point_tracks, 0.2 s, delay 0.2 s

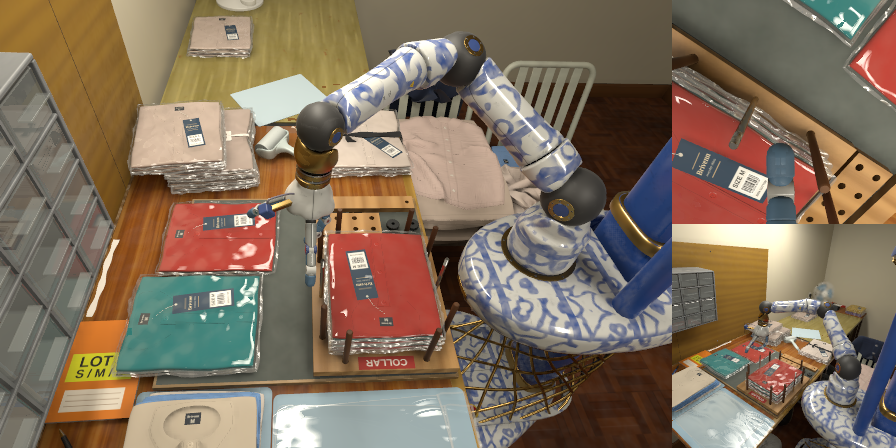R -62 32 854, -15 72 68, -14 -69 71, 139, tips 0 -111 126, 97 56 127, -8 2 142. Base. Camera 856, 5 -67 -74
0: (309.7, 191.5, 0.773)
1: (306.5, 271.7, 0.798)
2: (299.3, 211.7, 0.910)
3: (0.000, -0.111, 0.126)
4: (0.097, 0.056, 0.127)
5: (-0.008, 0.002, 0.142)
base: (0.000, 0.000, 0.000)

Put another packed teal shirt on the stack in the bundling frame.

0: (261.6, 228.6, 0.734)
1: (234.6, 304.4, 0.766)
2: (276.3, 243.0, 0.875)
5: (-0.008, 0.001, 0.143)
